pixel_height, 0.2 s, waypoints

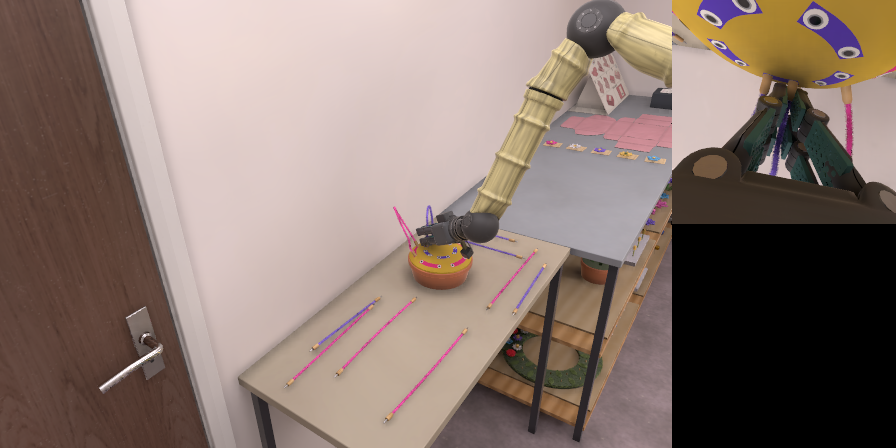R 196 731 1247, -45 51 74, -86 0 -52, 6. Base. Camera 847, -4 48 88, 100 8 0

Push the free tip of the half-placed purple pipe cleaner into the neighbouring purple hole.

R425238107499500499494 B500500500
